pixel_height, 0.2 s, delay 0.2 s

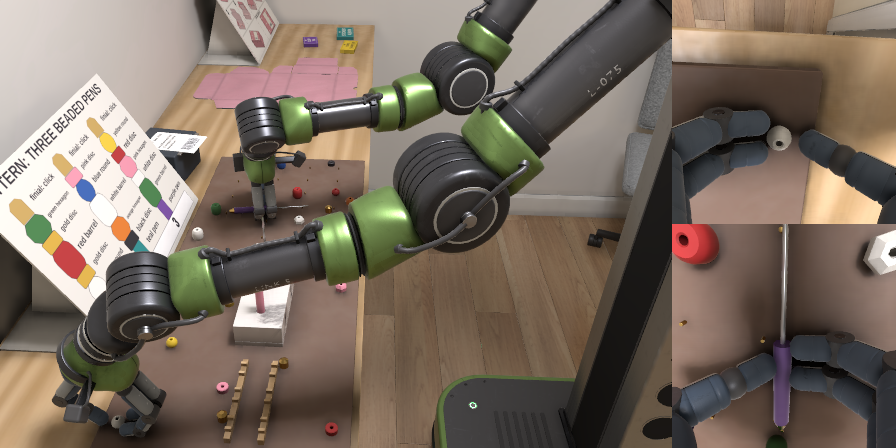R -142 654 989, -1 100 5, 23 5 -97, 7, tips 0 -13 129, 12 12 131, -12 10 130. L -281 654 498, -2 100 0, -99 -2 11, 19, tips 0 18 129, 12 -18 131, -12 -17 130. Base. Camera 666, 0 57 82, 100 0 0

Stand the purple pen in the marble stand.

R262210015500500500493t500505498i500495498m500496498 L116424012500500500498t500497501i500503500m500503500 B500500500
